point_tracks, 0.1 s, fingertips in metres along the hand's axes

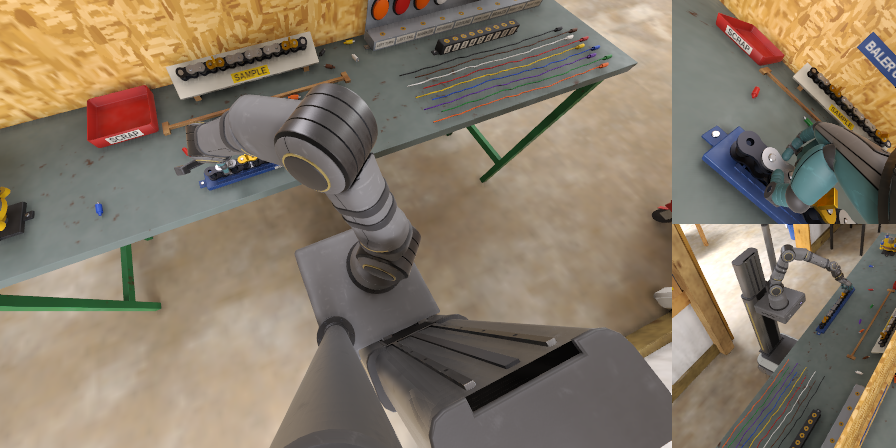R -311 -165 636, -7 41 91, -36 -86 36, 9, tips 15 24 90, 15 53 92, 6 37 53. Base. Camera 577, 0 -36 -93
0: (206.4, 131.9, 0.527)
1: (226.4, 168.7, 0.631)
2: (224.6, 161.0, 0.642)
3 thumb: (0.015, 0.024, 0.090)
4 index: (0.015, 0.053, 0.092)
5 middle: (0.006, 0.037, 0.053)
base: (0.000, 0.000, 0.000)

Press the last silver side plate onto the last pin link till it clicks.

0: (200.4, 123.7, 0.503)
1: (222.3, 163.9, 0.607)
2: (220.2, 154.9, 0.618)
3 thumb: (0.015, 0.022, 0.090)
4 index: (0.015, 0.056, 0.092)
5 middle: (0.006, 0.038, 0.053)
